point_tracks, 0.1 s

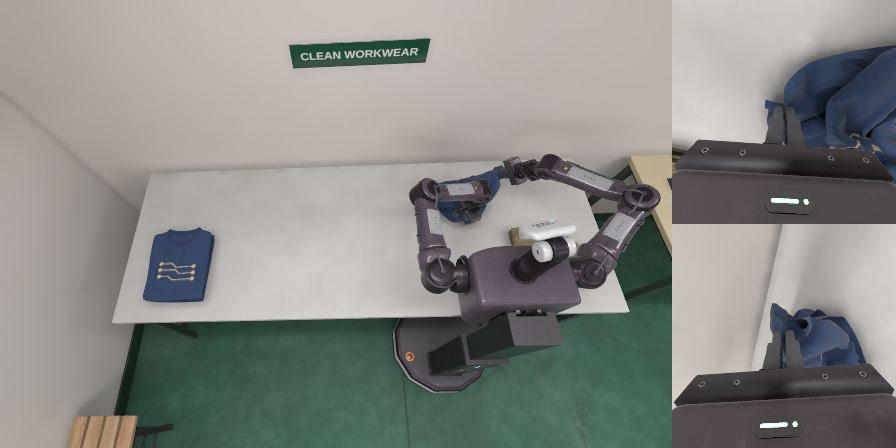R 743 -236 1572, -11 -13 99, 41 90 16, 4. L 611 -30 1647, 15 36 92, -32 -86 39, 3. Base. Camera 1554, -4 -44 -90
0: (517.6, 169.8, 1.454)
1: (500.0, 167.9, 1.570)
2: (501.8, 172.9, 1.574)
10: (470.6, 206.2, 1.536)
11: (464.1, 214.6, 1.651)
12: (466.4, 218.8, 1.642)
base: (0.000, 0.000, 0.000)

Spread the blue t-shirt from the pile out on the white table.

0: (517.6, 172.7, 1.478)
1: (501.6, 172.0, 1.596)
2: (503.1, 176.1, 1.598)
10: (468.4, 206.5, 1.530)
11: (461.8, 215.3, 1.644)
12: (463.6, 219.8, 1.635)
